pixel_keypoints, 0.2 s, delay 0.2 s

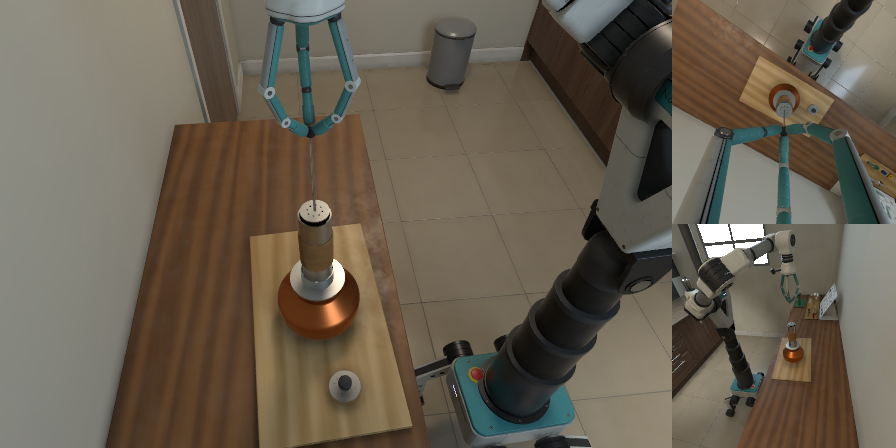R -32 -125 569, 0 65 76, 14 75 -64, 8, tips 0 -11 198, 8 5 198, -9 5 198. Base. Camera 822, 0 -65 -76

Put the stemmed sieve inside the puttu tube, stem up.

R470228518473355511476369520t500505499i491497497m508496497
